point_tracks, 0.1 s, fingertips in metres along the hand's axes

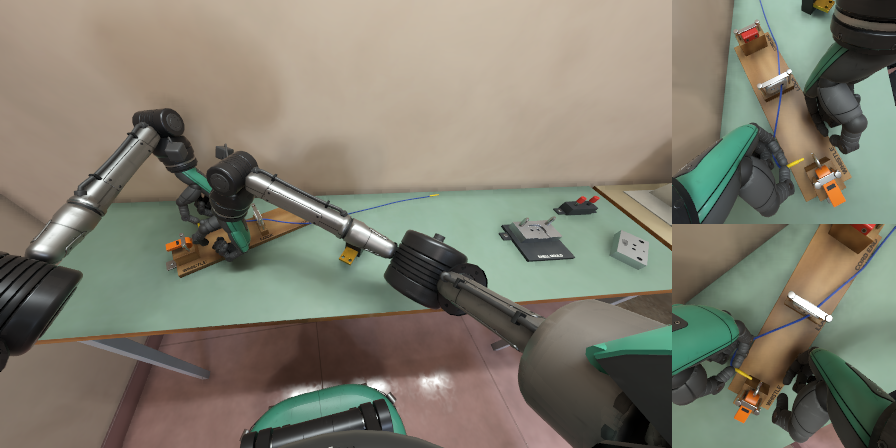R -279 53 485, -81 55 19, 44 36 83, 5, tips 17 32 107, 18 61 108, 6 44 74, -10 40 66, -21 39 59. L -325 4 532, -37 90 22, -69 -11 -72, 0, tips 18 -37 106, 19 -52 108, 7 -43 67, -10 -41 60, -22 -40 54. Base. Head -11 40. Camera 459, 3 -65 -76
0: (247.0, 216.5, 0.462)
1: (200.7, 245.7, 0.475)
2: (211.2, 248.8, 0.495)
3 thumb: (0.017, 0.032, 0.107)
4 index: (0.018, 0.061, 0.108)
5 middle: (0.006, 0.044, 0.074)
6 ring: (-0.010, 0.040, 0.066)
7 little: (-0.021, 0.039, 0.059)
10: (210.7, 176.7, 0.505)
11: (193.3, 224.2, 0.525)
12: (202.8, 225.0, 0.539)
13 thumb: (0.018, -0.037, 0.106)
14 index: (0.019, -0.052, 0.108)
15 middle: (0.007, -0.043, 0.067)
16 ring: (-0.010, -0.041, 0.060)
17 little: (-0.022, -0.040, 0.054)
base: (0.000, 0.000, 0.000)
head: (-0.199, 0.700)

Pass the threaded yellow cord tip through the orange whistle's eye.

0: (239.3, 218.0, 0.463)
1: (192.8, 245.1, 0.477)
2: (203.8, 248.6, 0.498)
3 thumb: (0.017, 0.033, 0.107)
6 ring: (-0.010, 0.041, 0.066)
10: (210.2, 179.0, 0.510)
11: (190.5, 226.1, 0.523)
12: (199.9, 227.2, 0.538)
13 thumb: (0.018, -0.040, 0.105)
14 index: (0.019, -0.049, 0.106)
15 middle: (0.007, -0.044, 0.067)
16 ring: (-0.010, -0.042, 0.059)
17 little: (-0.021, -0.041, 0.053)
head: (-0.197, 0.700)
